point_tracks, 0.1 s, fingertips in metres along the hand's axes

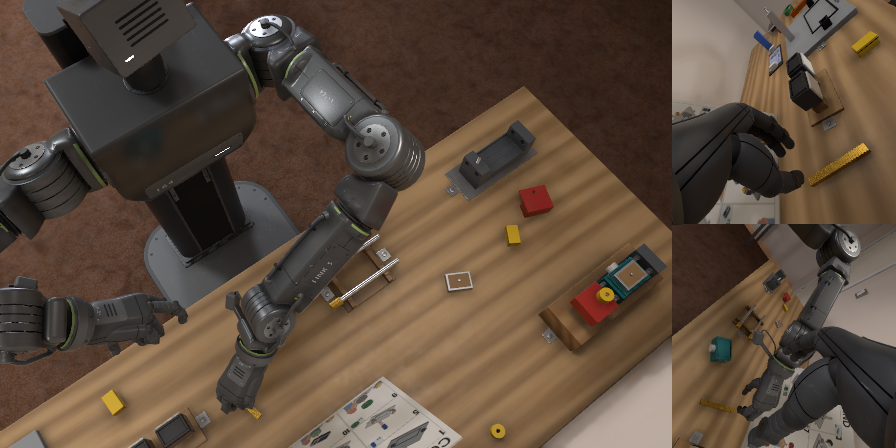R -264 151 840, 14 55 83, 87 -47 17, 81, tips 13 -9 103, 20 88 104, 5 89 105, -8 34 56, -18 33 50. L -161 283 1021, 4 49 87, 58 -72 38, 24, tips 13 -21 104, 20 -58 105, 5 -57 105, -9 -34 56, -18 -33 50. Base. Camera 1955, 0 -39 -92
0: (107.7, 292.4, 0.741)
1: (113.0, 349.2, 0.831)
2: (179.0, 313.1, 0.848)
3 thumb: (0.013, -0.009, 0.103)
4 index: (0.020, 0.088, 0.104)
5 middle: (0.005, 0.089, 0.105)
6 ring: (-0.008, 0.034, 0.056)
7 little: (-0.018, 0.033, 0.050)
10: (226.5, 369.2, 0.917)
11: (248.4, 378.5, 1.030)
12: (231.9, 399.7, 1.013)
13 thumb: (0.013, -0.021, 0.104)
14 index: (0.020, -0.058, 0.105)
15 middle: (0.005, -0.057, 0.105)
16 ring: (-0.009, -0.034, 0.056)
17 little: (-0.018, -0.033, 0.050)
base: (0.000, 0.000, 0.000)

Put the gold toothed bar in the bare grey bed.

0: (108.2, 292.4, 0.741)
1: (113.5, 349.2, 0.831)
2: (179.5, 313.1, 0.848)
3 thumb: (0.013, -0.010, 0.103)
7 little: (-0.018, 0.033, 0.051)
10: (226.8, 381.1, 0.953)
11: (249.7, 385.0, 1.068)
12: (232.1, 404.1, 1.055)
13 thumb: (0.013, -0.021, 0.105)
